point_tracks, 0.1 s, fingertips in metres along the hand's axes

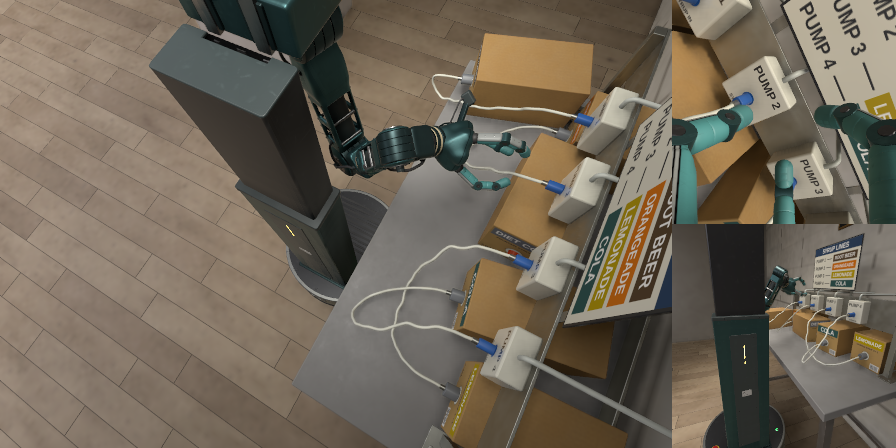R 343 -123 726, 96 27 3, -17 66 -73, 62, tips 0 -40 153, 34 19 152, -34 20 152. Base. Camera 1028, -11 -33 -94
0: (451.1, 143.5, 0.723)
1: (505.7, 149.7, 0.756)
2: (513.1, 172.2, 0.696)
3 thumb: (0.000, -0.040, 0.153)
4 index: (0.034, 0.019, 0.152)
5 middle: (-0.034, 0.020, 0.152)
base: (0.000, 0.000, 0.000)

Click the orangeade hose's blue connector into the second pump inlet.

done
